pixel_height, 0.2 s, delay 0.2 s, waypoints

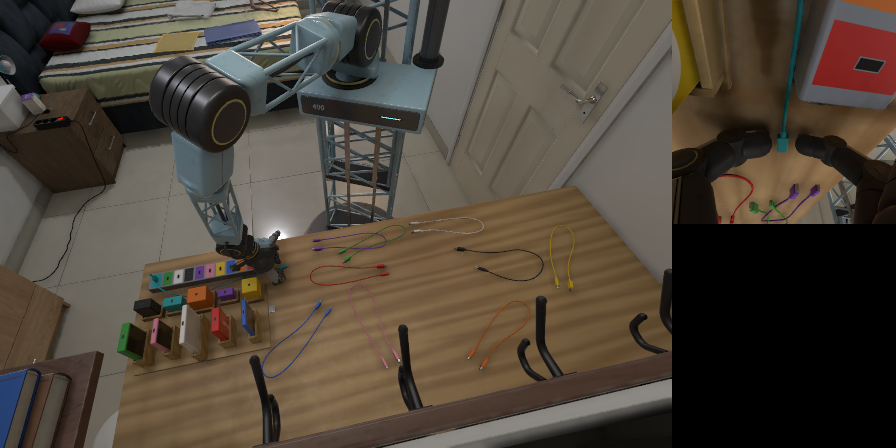R -242 1008 542, 30 94 17, -32 -7 95, 22, tips 0 -24 158, 30 125 157, 0 21 160, -30 125 156. Camera 1016, -3 81 58, 100 4 0

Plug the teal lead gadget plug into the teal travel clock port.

R279267003501500500501t500500500i500500501m500500500r500500500
